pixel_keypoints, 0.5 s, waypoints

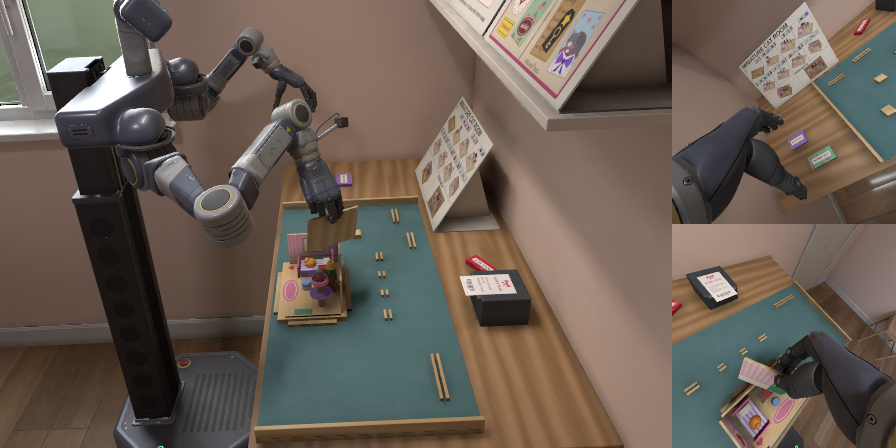R -6 -22 1381, 14 69 71, 40 62 -68, 0, tips 15 38 124, 24 52 126, 6 54 125, -10 43 56, -22 42 51. L -130 -354 1870, 4 87 49, -100 5 0, 96, tips 15 12 123, 21 -106 124, 4 -106 125, -13 -107 122, -28 -104 102. Base. Camera 1697, -4 -87 -49

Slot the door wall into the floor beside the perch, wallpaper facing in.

R455475412468526421468541416t502516494i498491497m500493497r500500500l500500500 L454270500439329500476326500 B500500500
